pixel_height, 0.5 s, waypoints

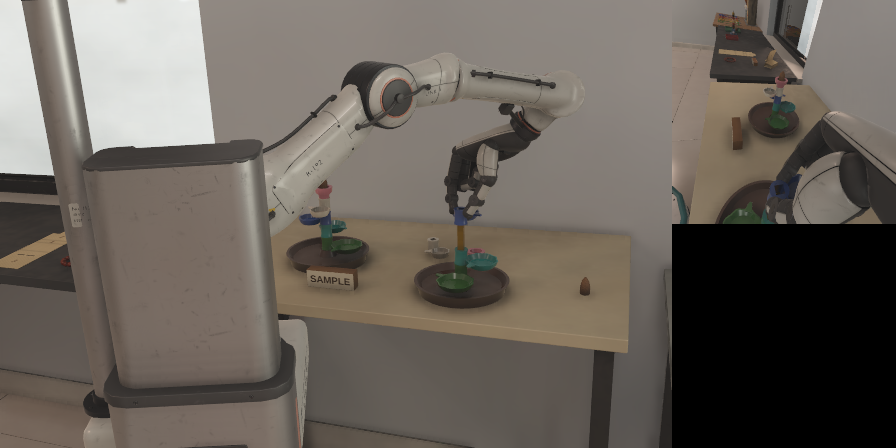R 230 482 1468, -32 92 -22, -58 -1 81, 8, tips 22 47 176, 22 87 178, 10 64 89, -14 61 80, -31 59 72. Camera 668, -2 32 95, 100 6 0

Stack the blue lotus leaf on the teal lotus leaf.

R461227141500500500492t502526490i504474490m500500500r499500500l501500500
